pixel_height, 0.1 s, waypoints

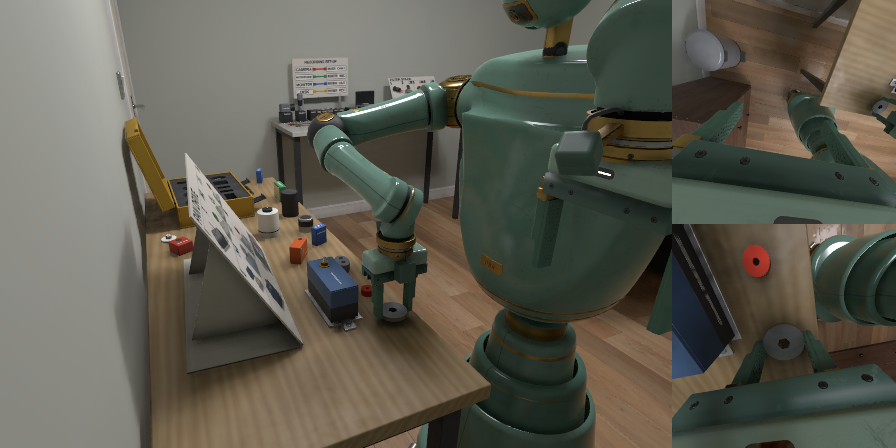R 101 454 681, 0 100 0, 92 0 39, 53. L 235 202 339, 0 100 0, -39 0 92, 110. Base. Camera 476, -1 38 92, 100 1 0

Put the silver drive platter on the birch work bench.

R392310014500501500491 L594282275 B500500500
